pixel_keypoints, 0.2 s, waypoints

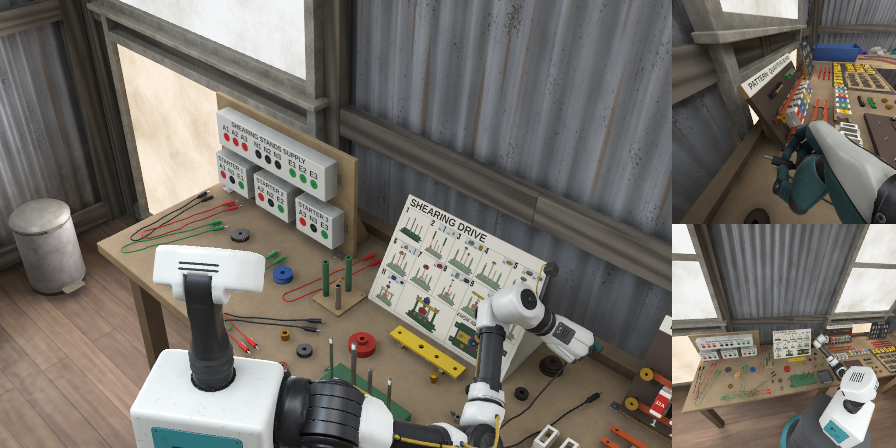R 533 262 1522, 43 37 82, 73 39 -56, 2, tips 17 34 106, 19 57 108, 7 45 63, -10 43 56, -22 42 51. Base. Camera 1271, 0 -81 -59

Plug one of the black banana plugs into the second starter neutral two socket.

R734644485743661484749666486t500504498i501496498m500499501r500500500l501499500 B500500500
